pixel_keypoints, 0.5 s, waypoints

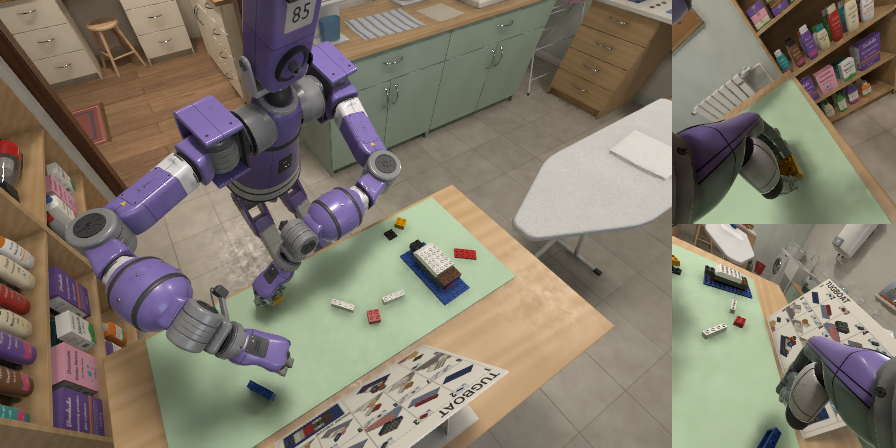R -125 289 704, 3 62 79, 99 9 -12, 0, tips 21 44 80, 17 48 124, 6 44 75, -10 40 67. L -171 194 893, 4 62 78, 80 -48 34, 26, tips 15 -24 124, 23 -65 125, 6 -64 125, -10 -41 58. Base. Camera 1729, -3 -62 -79

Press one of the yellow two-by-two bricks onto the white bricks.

R430671500t501501500i500501501m500499500r500500500 L476554489484584488474593494t503471490i498515495m500514495r500500499 B500500500
